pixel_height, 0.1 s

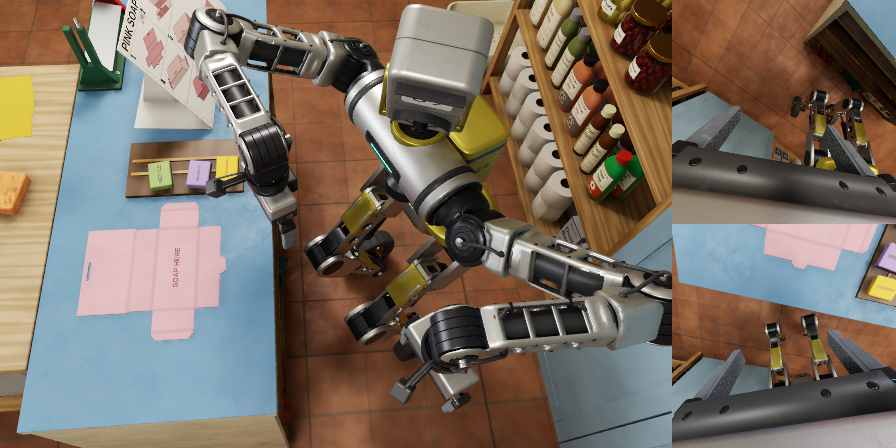R -84 881 471, 0 100 0, -49 0 87, 110. L 174 879 196, 0 100 0, -49 0 87, 110. Base. Camera 1121, 3 89 46, 100 -3 0

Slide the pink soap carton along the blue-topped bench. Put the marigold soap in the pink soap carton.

R272215240 L427370242 B502500488
